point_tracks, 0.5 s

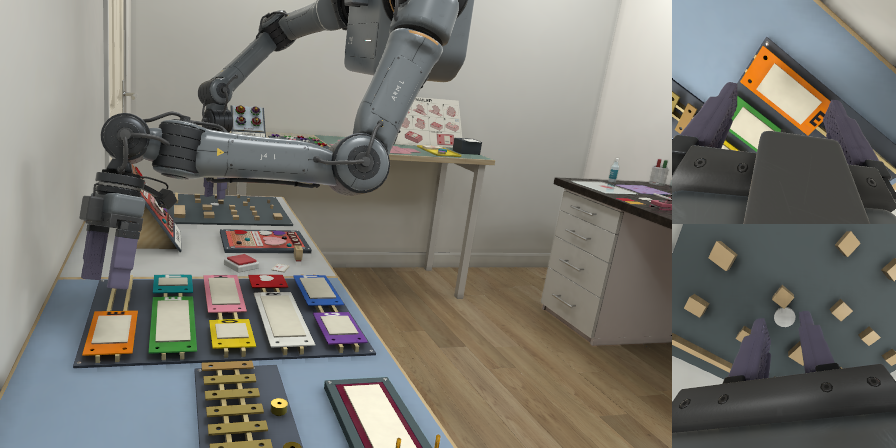R -350 -88 1709, -9 96 27, 90 20 -39, 33. L -346 78 885, -14 99 -5, -67 -6 74, 94. Base. Camera 1276, 10 -96 -27
0: (215.6, 151.4, 1.676)
1: (206.5, 191.0, 1.719)
2: (221.4, 194.2, 1.699)
10: (116.8, 195.7, 0.891)
11: (90.0, 270.3, 0.927)
12: (119.1, 279.8, 0.843)
base: (0.000, 0.000, 0.000)

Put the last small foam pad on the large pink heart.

0: (215.5, 158.9, 1.681)
1: (206.5, 198.2, 1.724)
2: (221.4, 201.5, 1.704)
10: (117.0, 196.0, 0.891)
11: (90.2, 270.6, 0.927)
12: (119.4, 280.0, 0.843)
